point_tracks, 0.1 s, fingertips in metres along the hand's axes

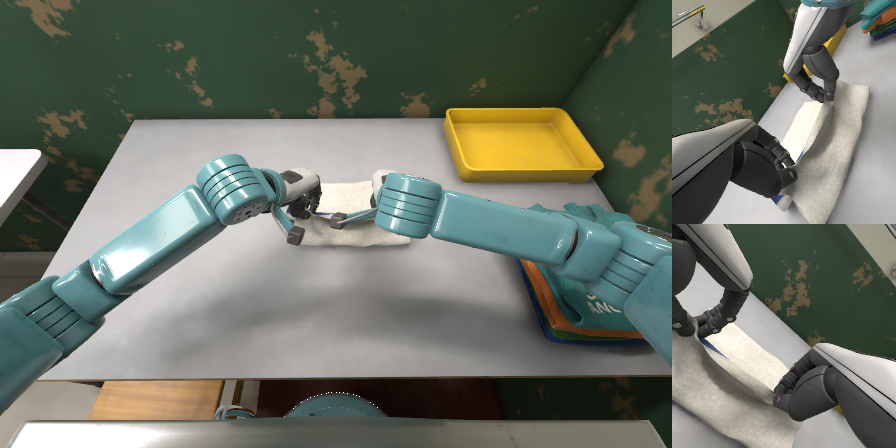R 84 -24 579, 2 47 88, 9 -88 47, 0, tips 13 43 122, 18 55 125, 4 54 124. L -57 -24 579, 5 48 88, -47 78 -40, 0, tips 17 -42 122, 21 -56 124, 4 -55 124. Base. Head 0 56. Camera 532, 0 -56 -83
0: (386.3, 172.8, 0.473)
1: (377.8, 215.2, 0.574)
2: (378.1, 206.4, 0.583)
3 thumb: (0.013, 0.043, 0.122)
4 index: (0.018, 0.055, 0.125)
5 middle: (0.004, 0.054, 0.124)
10: (296.3, 171.8, 0.474)
11: (303.5, 214.5, 0.575)
12: (308.7, 206.7, 0.583)
13 thumb: (0.017, -0.042, 0.122)
14 index: (0.021, -0.056, 0.124)
15 middle: (0.004, -0.055, 0.124)
base: (0.000, 0.000, 0.000)
head: (0.000, 0.980)

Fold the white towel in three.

0: (384.7, 177.8, 0.488)
1: (376.7, 218.2, 0.589)
2: (377.0, 209.6, 0.599)
3 thumb: (0.019, 0.064, 0.113)
4 index: (0.019, 0.038, 0.117)
5 middle: (0.004, 0.047, 0.121)
10: (297.7, 176.7, 0.489)
11: (304.3, 217.5, 0.590)
12: (309.4, 209.9, 0.598)
13 thumb: (0.019, -0.062, 0.113)
14 index: (0.020, -0.042, 0.119)
15 middle: (0.004, -0.049, 0.121)
head: (0.001, 0.978)
